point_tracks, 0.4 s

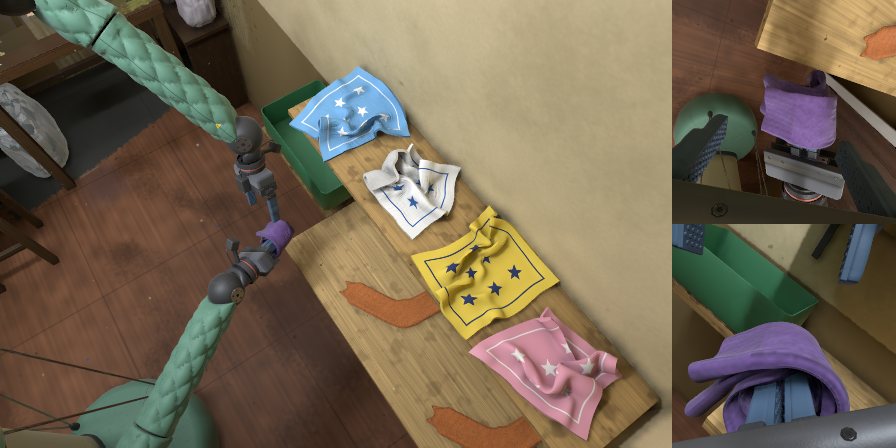R -145 28 1271, 57 -63 53, 66 -4 -75, 4. L -184 -40 1229, 12 77 63, 64 42 -64, 96. Base. Camera 2079, -2 -43 -90
0: (249.7, 264.7, 1.207)
1: (277.2, 233.8, 1.280)
2: (282.4, 233.6, 1.262)
10: (251.8, 167.5, 1.154)
11: (275.5, 216.6, 1.192)
12: (250.4, 198.4, 1.266)
base: (0.000, 0.000, 0.000)

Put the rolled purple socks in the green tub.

0: (249.7, 264.7, 1.207)
1: (277.6, 233.7, 1.278)
2: (282.0, 233.5, 1.263)
10: (262.0, 175.1, 1.151)
11: (287.8, 220.5, 1.208)
12: (255.2, 201.3, 1.267)
